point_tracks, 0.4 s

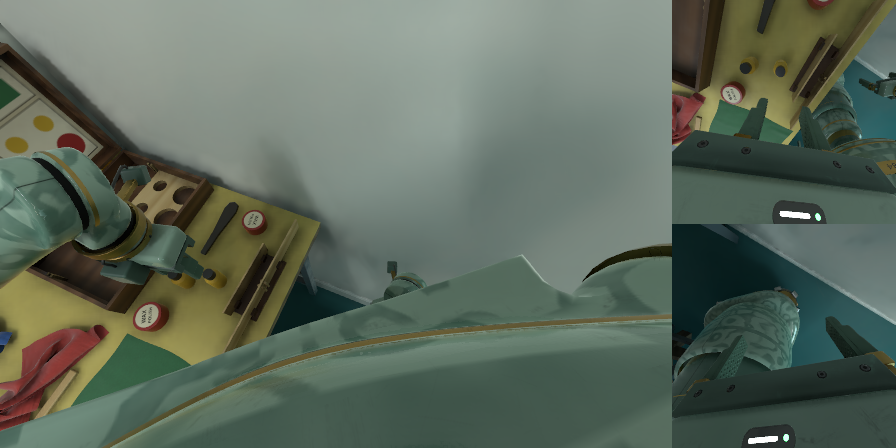R 145 240 733, 0 45 89, 95 -27 14, 110. L -250 72 423, 1 46 89, 99 11 -7, 45. Base. Head -18 63. Camera 1369, 0 -45 -89
0: (396.4, 301.7, 0.626)
1: (365.4, 317.3, 0.724)
2: (408.8, 302.3, 0.742)
10: (124.7, 236.8, 0.316)
11: (197.8, 270.5, 0.421)
12: (158.9, 265.5, 0.425)
base: (0.000, 0.000, 0.000)
head: (-0.311, 1.103)

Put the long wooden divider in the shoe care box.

0: (396.4, 301.7, 0.626)
1: (365.4, 317.3, 0.724)
2: (408.9, 302.4, 0.742)
10: (124.7, 237.1, 0.316)
11: (197.8, 270.6, 0.421)
12: (158.8, 265.6, 0.425)
base: (0.009, 0.013, -0.127)
